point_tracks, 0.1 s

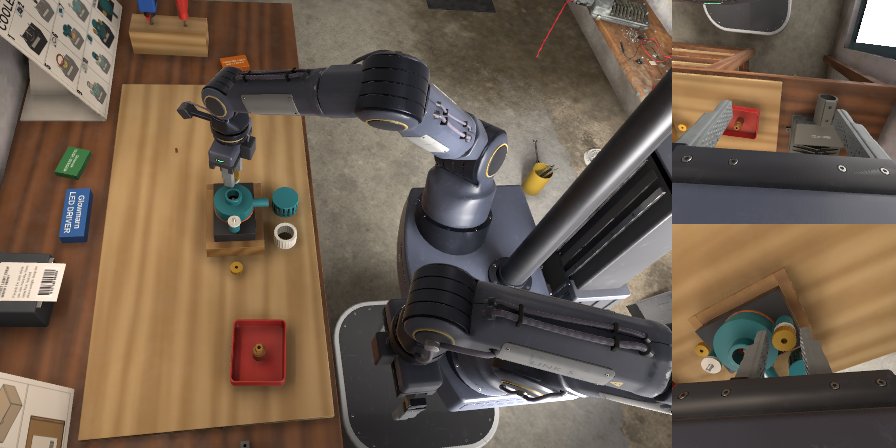R -212 -104 1085, -13 53 84, 24 -80 54, 34. L 80 200 733, -12 52 84, 12 85 -51, 110. Base. Camera 1013, 12 -52 -84
0: (229.1, 133.1, 0.984)
1: (227.0, 182.4, 1.071)
2: (236.1, 162.7, 1.100)
10: (414.4, 338.1, 0.632)
11: (401.4, 416.1, 0.700)
12: (385.1, 323.0, 0.767)
base: (0.000, 0.000, 0.000)

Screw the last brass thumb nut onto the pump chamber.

0: (229.0, 131.2, 0.980)
1: (227.0, 181.9, 1.064)
2: (236.0, 160.1, 1.096)
10: (414.3, 338.1, 0.632)
11: (401.3, 416.1, 0.700)
12: (385.0, 323.0, 0.767)
